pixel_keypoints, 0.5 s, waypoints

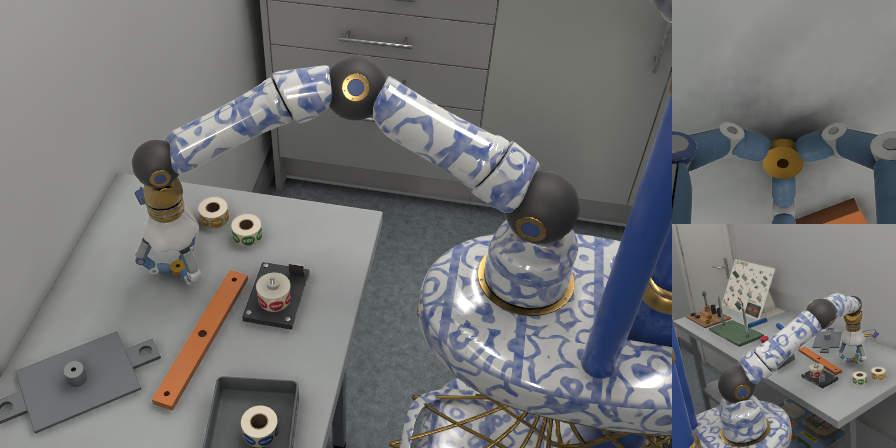R -273 81 1506, 1 69 72, 99 -12 10, 23, tips 0 -20 132, 17 9 131, -17 10 131. Base. Camera 1152, -1 -69 -73

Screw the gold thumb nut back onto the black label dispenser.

R352458452352535456369533454t500506497i491496495m508495495 B500500500
